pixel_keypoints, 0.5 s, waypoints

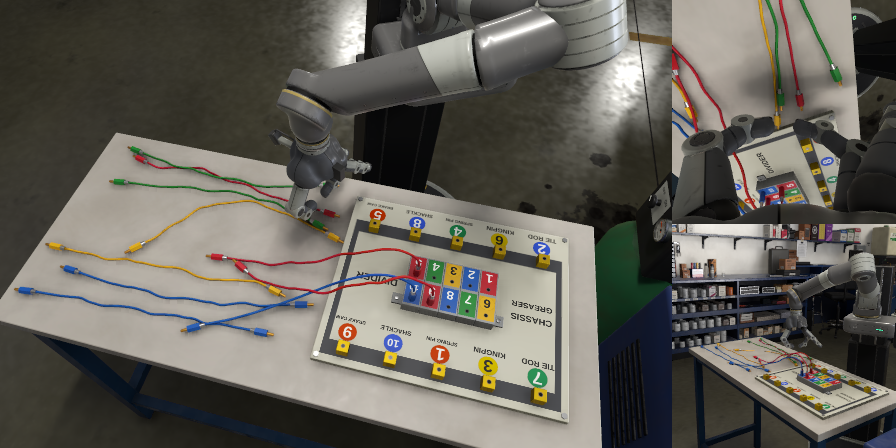R -35 -48 1035, 3 54 84, 62 -67 41, 22, tips 0 -24 158, 30 125 157, 0 22 160, -30 123 158. Base. Camera 919, 0 -56 -83

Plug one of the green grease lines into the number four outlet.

R475427541471490537486468538t500500500m500501500r500502499 B500500500
